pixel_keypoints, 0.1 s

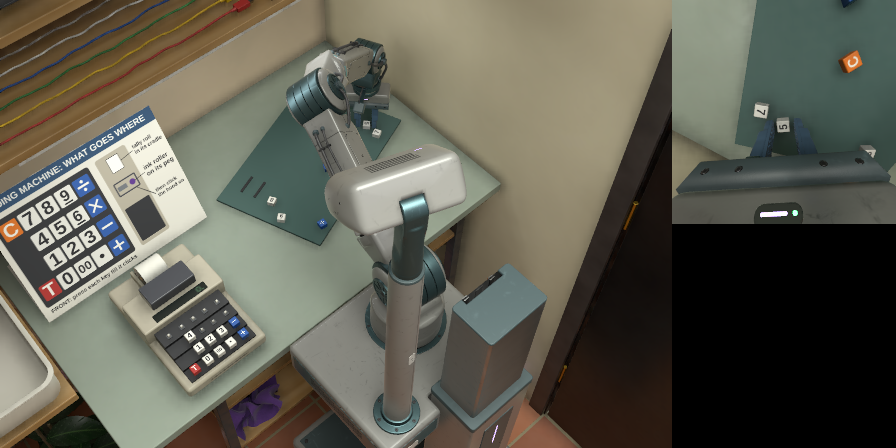R 75 -253 2168, 3 56 83, -99 -9 9, 28. Base. Camera 1674, -3 -57 -82

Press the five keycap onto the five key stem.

R529297500535347500524346500 B500500500
